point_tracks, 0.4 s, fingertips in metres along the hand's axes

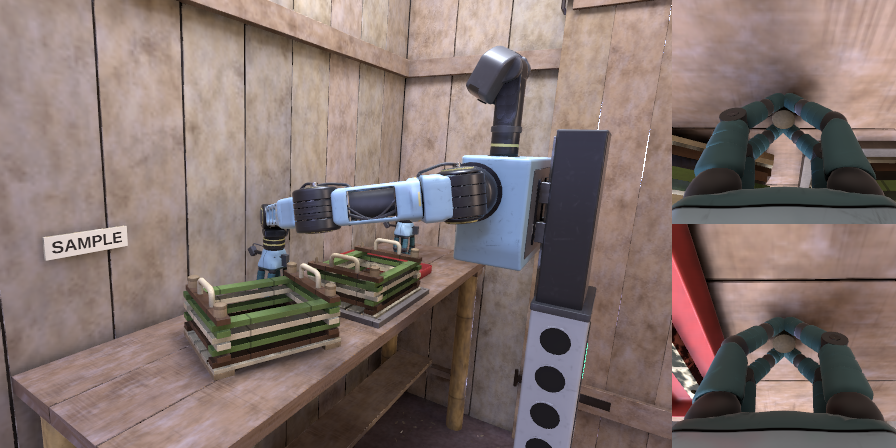R 258 123 1630, -3 98 18, 56 -13 82, 0, tips 19 -6 131, 19 6 132, -19 6 131, -19 -6 131. L -171 196 1165, -3 98 19, 56 -14 82, 0, tips 19 6 131, 19 -6 131, -19 -7 131, -19 5 131. Base. Camera 437, 4 -98 -19
0: (404.4, 224.3, 1.608)
1: (401.2, 255.5, 1.622)
2: (403.5, 254.5, 1.638)
3 thumb: (0.019, -0.006, 0.131)
4 index: (0.019, 0.006, 0.132)
5 middle: (-0.019, 0.006, 0.131)
6 ring: (-0.019, -0.006, 0.131)
10: (273.0, 251.9, 1.142)
11: (275.2, 293.3, 1.173)
12: (270.3, 295.3, 1.157)
13 thumb: (0.019, 0.006, 0.131)
14 index: (0.019, -0.006, 0.131)
15 middle: (-0.019, -0.007, 0.131)
16 ring: (-0.019, 0.005, 0.131)
base: (0.000, 0.000, 0.000)

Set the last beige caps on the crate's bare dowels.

0: (398.8, 211.8, 1.552)
1: (395.6, 244.2, 1.566)
2: (398.0, 243.3, 1.582)
3 thumb: (0.019, 0.016, 0.119)
4 index: (0.019, -0.026, 0.110)
5 middle: (-0.019, -0.024, 0.111)
6 ring: (-0.019, 0.024, 0.111)
10: (274.7, 232.6, 1.132)
11: (276.9, 274.8, 1.163)
12: (271.9, 276.6, 1.147)
13 thumb: (0.019, -0.014, 0.119)
14 index: (0.019, 0.024, 0.110)
15 middle: (-0.019, 0.024, 0.110)
16 ring: (-0.019, -0.026, 0.109)
